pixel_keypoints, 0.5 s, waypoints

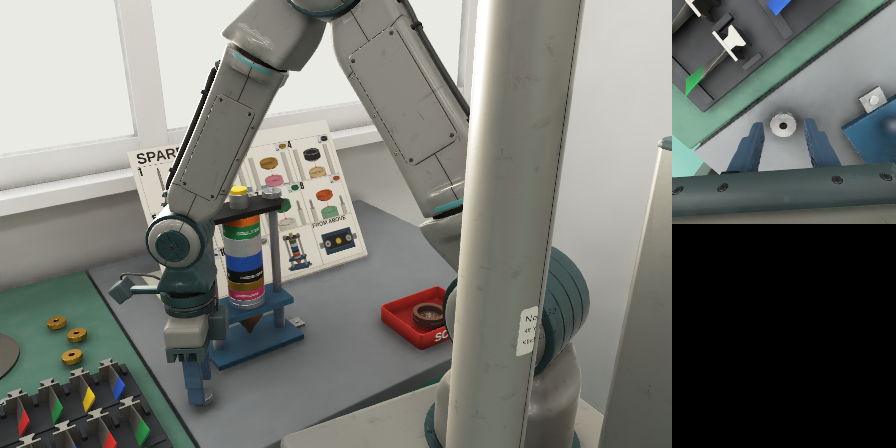R -187 218 804, 1 92 38, -4 -38 92, 42. Camera 541, -1 -92 -39

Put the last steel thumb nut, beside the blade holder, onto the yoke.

R357638508362772508370729507
